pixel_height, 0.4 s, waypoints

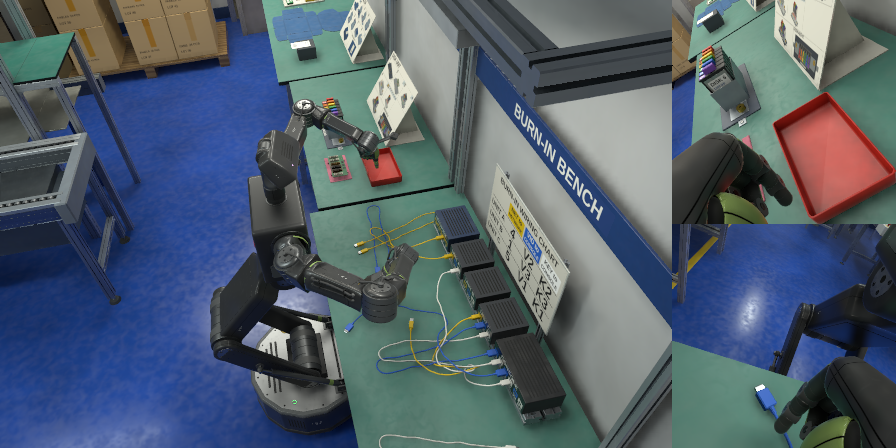R 10 1398 1011, -1 98 -22, -100 0 5, 7, tips 15 31 124, 15 63 126, 6 44 74, -10 41 66, -22 39 59. L 54 1327 1681, 16 99 4, 18 1 -98, 11, tips 15 -28 125, 15 -66 125, 6 -43 74, -10 -40 66, -21 -39 60. Base. Camera 1498, -6 70 71, 100 8 0

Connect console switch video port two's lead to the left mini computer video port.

R355308072493560503499t500501500i499500500m500500500r500500500l500500500 L375161172500500500499t500500500i500500500m500500500r500500499l500500500 B500500500
